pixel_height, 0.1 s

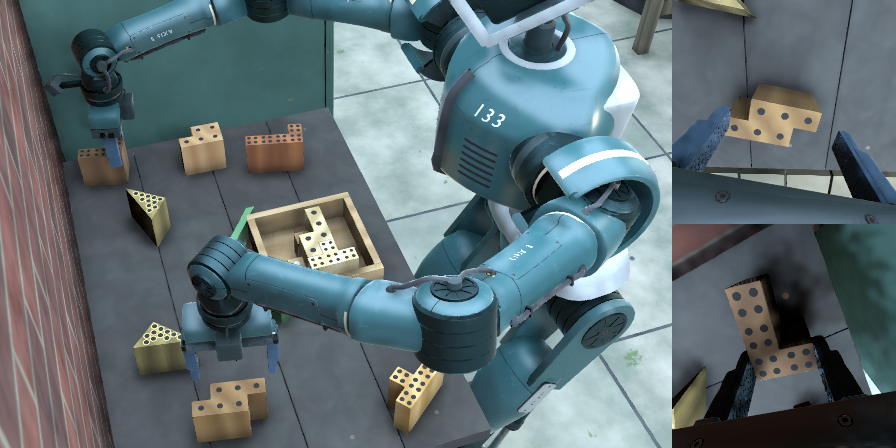R -387 1082 1199, 0 100 0, -10 0 99, 50. L -135 1030 701, 0 100 0, 99 0 12, 93. Base. Camera 1147, 0 73 68, 100 0 0

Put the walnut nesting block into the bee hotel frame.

R112136093500500500490 L233366117
